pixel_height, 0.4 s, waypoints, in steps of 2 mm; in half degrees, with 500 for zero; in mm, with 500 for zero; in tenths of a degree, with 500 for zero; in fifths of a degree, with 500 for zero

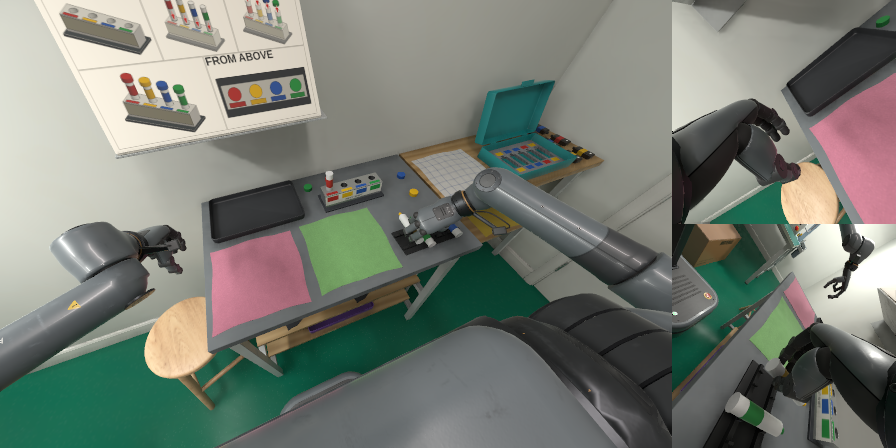R 232 534 395, -14 94 31, -94 -3 -33, 15, tips 17 32 123, 25 65 124, 6 62 124, -13 40 61. L -383 490 290, 0 100 0, 38 0 -92, 48, tips 17 -15 124, 26 -79 125, 6 -79 124, -13 -40 67. Base. Head -22 51. Camera 1411, 0 78 63, 100 0 0

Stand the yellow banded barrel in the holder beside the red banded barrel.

R409220450478520513485t504528488i499485495m500486493r500501497 L176257460500501500501t500501500i500501500m500500500r500500500 B500500500 E501500
